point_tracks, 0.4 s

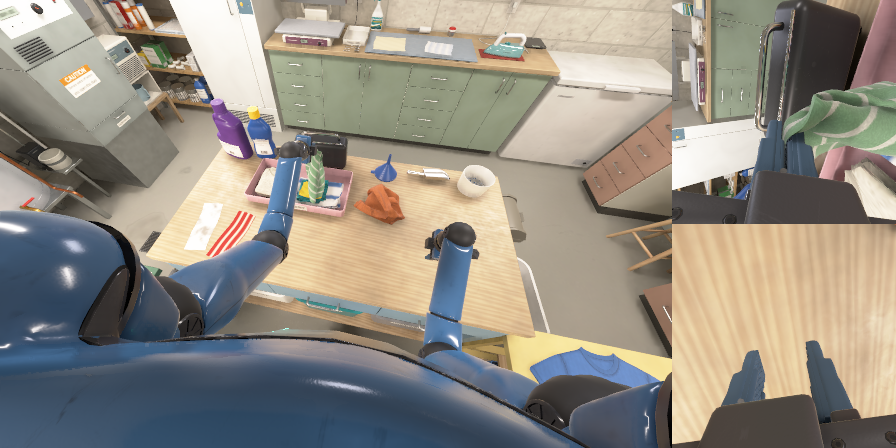R 346 100 819, 5 30 95, 22 -93 29, 39. L -101 -317 915, 18 -41 89, -12 89 44, 6. Base. Camera 851, 0 -53 -85
0: (442.8, 243.0, 0.705)
1: (428.7, 258.1, 0.811)
2: (430.4, 242.5, 0.827)
10: (300.9, 149.0, 0.808)
11: (309.9, 148.8, 0.921)
12: (310.4, 142.1, 0.909)
base: (0.000, 0.000, 0.000)

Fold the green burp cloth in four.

0: (442.7, 243.1, 0.705)
1: (428.7, 258.1, 0.811)
2: (430.4, 242.5, 0.827)
10: (300.6, 147.3, 0.801)
11: (309.8, 146.8, 0.913)
12: (310.2, 140.5, 0.903)
